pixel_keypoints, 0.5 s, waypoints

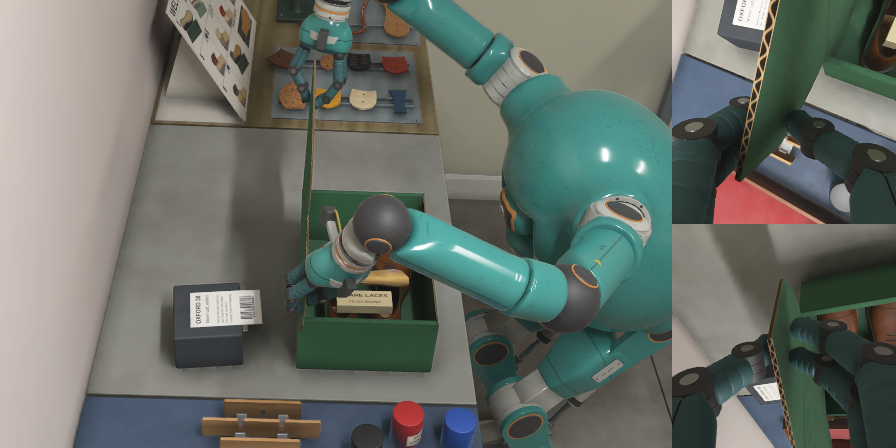R -40 -224 1690, -21 85 49, 96 27 -5, 4, tips 0 -10 146, 12 12 147, -12 10 147. L -41 105 1365, -42 45 79, 89 2 46, 2, tips 0 9 146, 12 -8 147, -12 -13 147. Base. Camera 1231, 5 -74 -67

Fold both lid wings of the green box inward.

R501213498481308499492313498t500508496i500489497m500495497 L517551503488605502477607504t500473485i500518490m500523491
